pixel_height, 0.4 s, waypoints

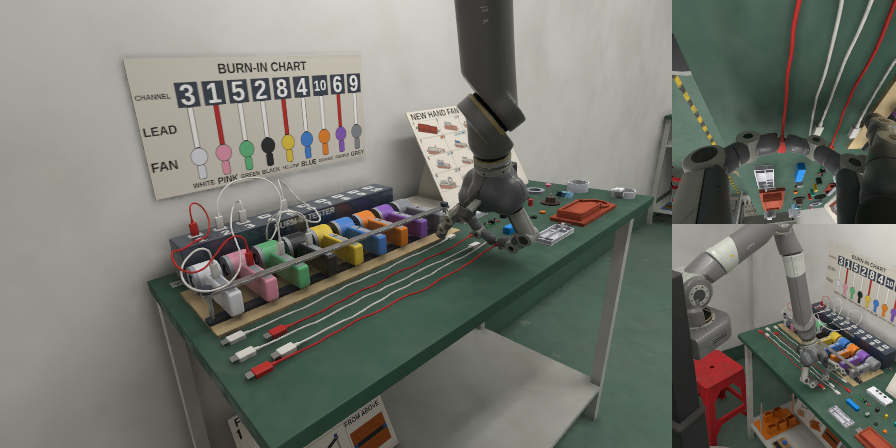R 294 311 714, 20 93 29, -61 -12 78, 5, tips 0 -17 158, 30 109 169, 0 11 160, -30 111 167. Base. Camera 341, -2 33 94, 100 7 0

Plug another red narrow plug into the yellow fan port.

R499234047503503499495t500504498i500492505m500493496r500492505 B500500500
